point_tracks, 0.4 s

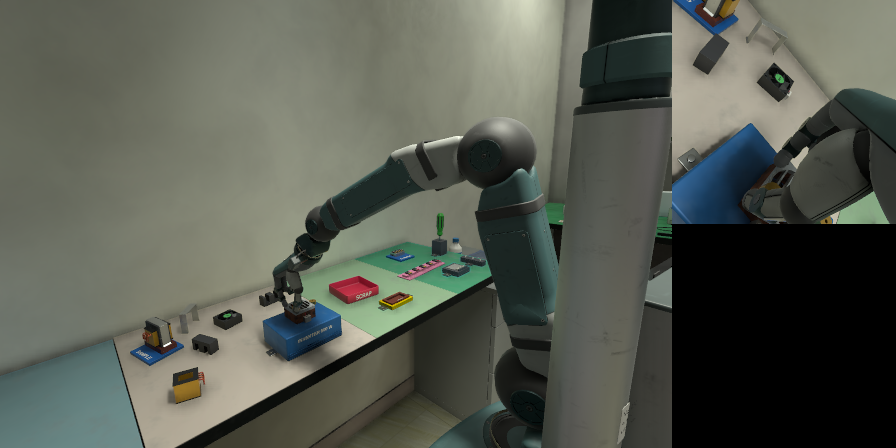R -110 192 813, 6 97 22, -76 -10 64, 19, tips 22 21 125, 15 67 125, 6 43 74. Camera 469, -5 -97 -22
0: (284.6, 255.4, 0.786)
1: (294.8, 304.9, 0.801)
2: (284.0, 300.9, 0.825)
3: (0.022, 0.021, 0.125)
4: (0.015, 0.067, 0.125)
5: (0.006, 0.043, 0.074)

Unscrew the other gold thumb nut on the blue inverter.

0: (290.5, 256.2, 0.778)
1: (299.5, 305.8, 0.795)
2: (290.0, 302.2, 0.816)
3: (0.014, 0.027, 0.124)
4: (0.015, 0.067, 0.126)
